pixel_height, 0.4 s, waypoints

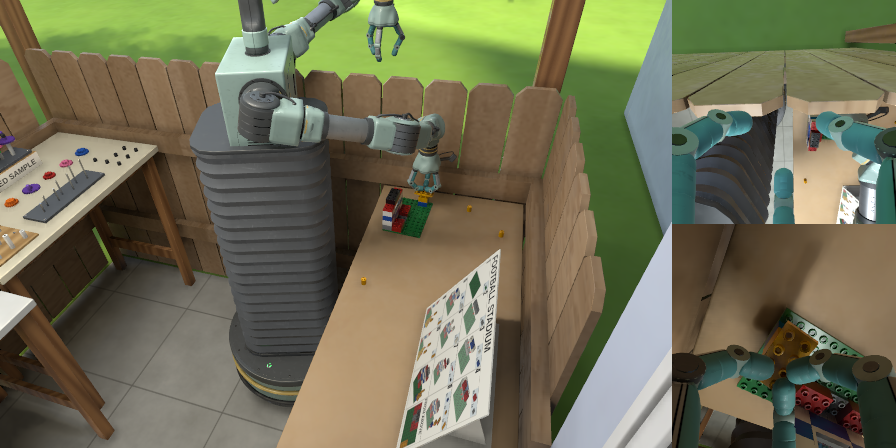R 261 945 1310, 0 100 0, -34 0 -94, 10, tips 0 -17 133, 9 6 132, -9 5 132. L 125 537 1507, -1 100 0, 98 1 18, 60, tips 0 38 146, 33 -19 147, -33 -19 147. Base. Camera 1014, -3 64 77, 100 5 0

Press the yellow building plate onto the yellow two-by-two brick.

R423189069500500500493t500507500i498498499m502498500 L382052477500500500501t500499500i500500499m500500500 B500500500
